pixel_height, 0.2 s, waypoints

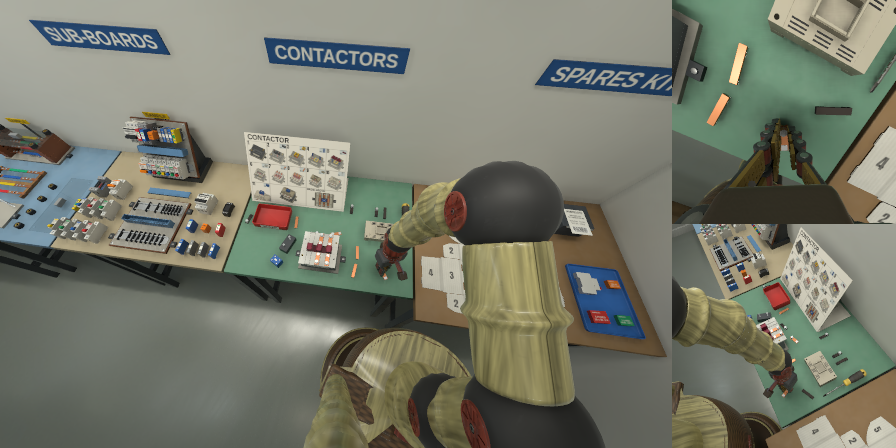R 182 905 290, 0 100 0, 93 0 36, 10. Camera 933, 0 88 47, 100 0 0

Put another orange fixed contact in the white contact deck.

R370259069500511500497
